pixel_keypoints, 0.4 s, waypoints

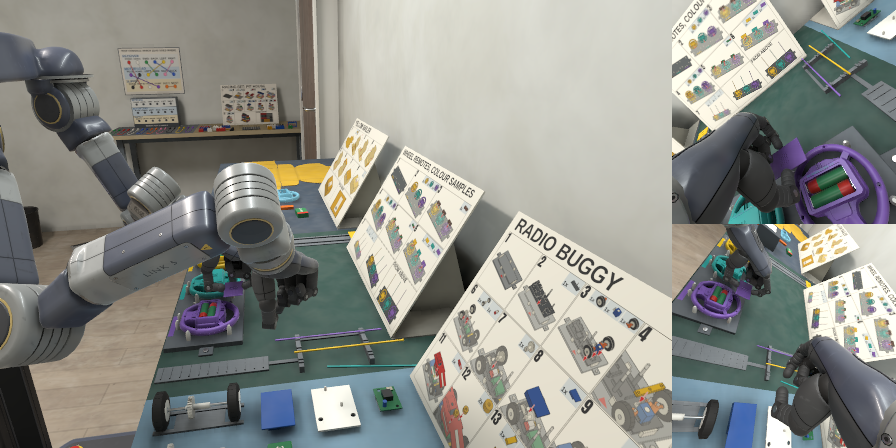R -82 136 650, 1 94 34, 18 -34 92, 5, tips 17 32 106, 18 61 108, 6 44 74, -10 40 66, -22 39 60. L -196 130 885, 5 94 34, -98 11 -16, 17, tips 17 -24 106, 17 -69 107, 7 -44 67, -10 -41 59, -22 -41 54. Base. Camera 473, -2 -94 -34

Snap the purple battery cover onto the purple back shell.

R437525500439648503443636496t500500500i500500500m500500499r500500500l500500500 L365527459368617462381615459t500497499i500504499m500500500r500500500l500500500 B500500500
